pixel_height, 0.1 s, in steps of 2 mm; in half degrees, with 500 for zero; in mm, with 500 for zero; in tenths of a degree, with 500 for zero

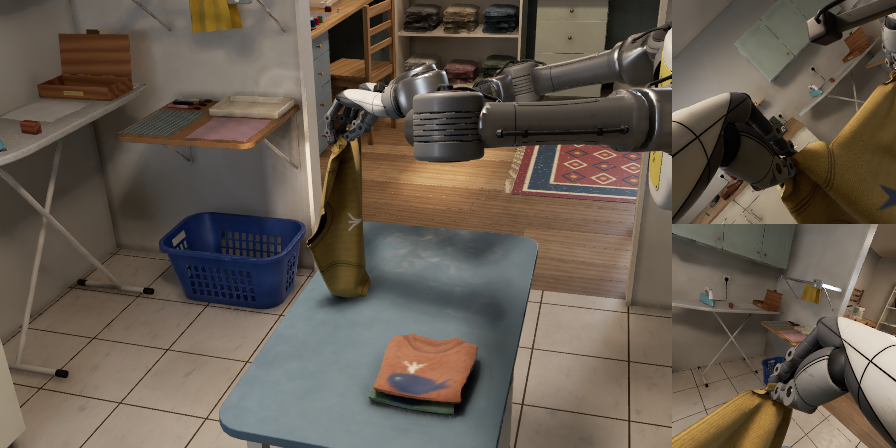R 6 570 1755, -52 83 17, -30 -37 88, 0, tips 17 40 135, 26 54 136, 7 55 136, -11 51 132. L -22 520 1520, -52 83 18, 68 53 -51, 0, tips 17 -41 134, 26 -54 136, 4 -53 135, -11 -51 131. Base. Camera 1703, -2 42 91, 100 5 0

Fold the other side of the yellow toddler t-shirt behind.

R362133555498502498500t505541479i493477488m499488493r500501500 L353147580498501498500t504463481i493523488m502510495r500500500 B500500500
